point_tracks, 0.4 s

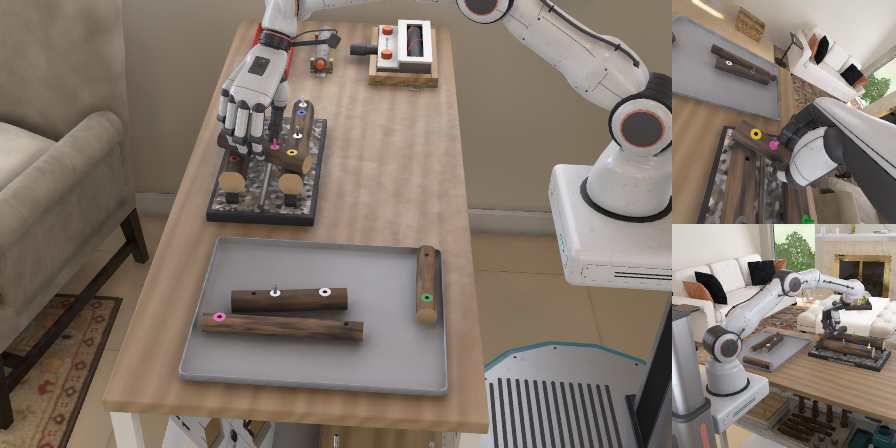R -145 -161 1777, -3 81 59, -46 51 -72, 36, tips 22 39 177, 30 96 178, 6 95 178, -18 94 173, -39 94 155. Base. Camera 1072, 2 -80 -60
0: (262.7, 90.8, 1.706)
1: (271.0, 137.7, 1.797)
2: (256.7, 149.9, 1.757)
3: (0.022, 0.039, 0.177)
4: (0.030, 0.096, 0.178)
5: (0.006, 0.095, 0.178)
6: (-0.018, 0.094, 0.173)
7: (-0.039, 0.094, 0.155)
base: (0.000, 0.000, 0.000)

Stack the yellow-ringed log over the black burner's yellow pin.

0: (262.7, 90.9, 1.706)
1: (272.3, 136.7, 1.801)
2: (255.4, 151.2, 1.753)
3: (0.022, 0.033, 0.177)
4: (0.030, 0.100, 0.178)
5: (0.006, 0.100, 0.178)
6: (-0.018, 0.101, 0.173)
7: (-0.039, 0.103, 0.155)
